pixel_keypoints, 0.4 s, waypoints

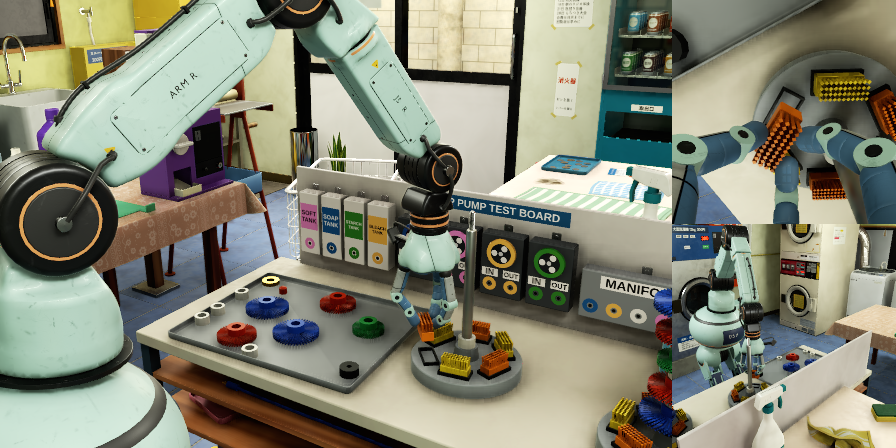R 149 149 1114, 4 94 33, 100 -6 4, 21, tips 0 -22 147, 14 10 146, -13 10 146. Base. Camera 1359, -2 -95 -33

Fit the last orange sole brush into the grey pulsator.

R595535497588639498604637498t500507498i498497499m502496498 B500500500
